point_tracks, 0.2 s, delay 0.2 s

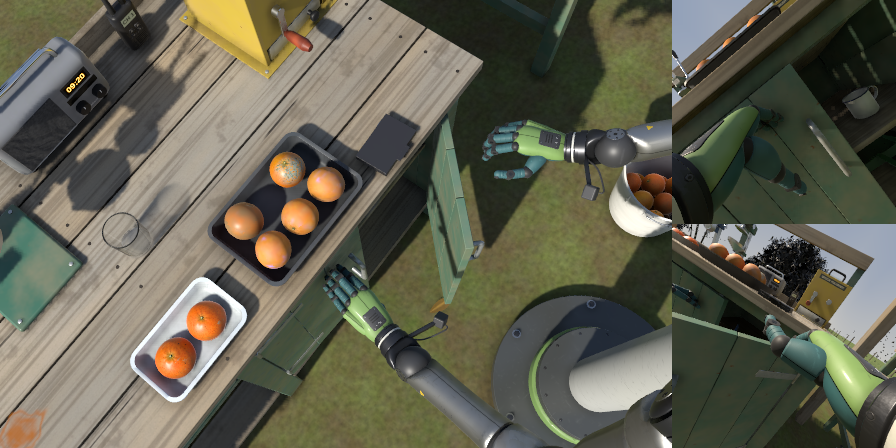R 337 -129 1316, -49 23 84, -82 -44 -36, 0, tips 81 79 73, 21 78 125, 4 78 125, -13 78 121, -28 81 109. L 36 142 1379, -37 -24 90, 54 73 42, 96, tips 15 12 123, 22 -107 124, 4 -106 125, -13 -106 122, -28 -104 102. Camera 2027, -9 -31 -95
0: (543.2, 140.3, 1.216)
1: (502.2, 162.5, 1.320)
2: (495.1, 158.0, 1.313)
3: (0.081, 0.079, 0.073)
4: (0.021, 0.078, 0.125)
5: (0.004, 0.078, 0.125)
6: (-0.013, 0.078, 0.121)
7: (-0.028, 0.081, 0.109)
10: (375.3, 309.0, 1.271)
11: (365.6, 306.9, 1.403)
12: (337.3, 269.8, 1.354)
13: (0.015, 0.012, 0.123)
14: (0.022, -0.107, 0.124)
15: (0.004, -0.106, 0.125)
16: (-0.013, -0.106, 0.122)
17: (-0.028, -0.104, 0.102)

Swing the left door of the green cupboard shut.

0: (528.1, 153.3, 1.286)
1: (491.0, 176.4, 1.388)
2: (484.0, 172.2, 1.382)
5: (0.003, 0.077, 0.124)
7: (-0.028, 0.080, 0.109)
10: (369.4, 302.7, 1.276)
11: (360.2, 301.3, 1.408)
12: (331.3, 264.6, 1.359)
14: (0.022, -0.107, 0.123)
16: (-0.013, -0.107, 0.122)
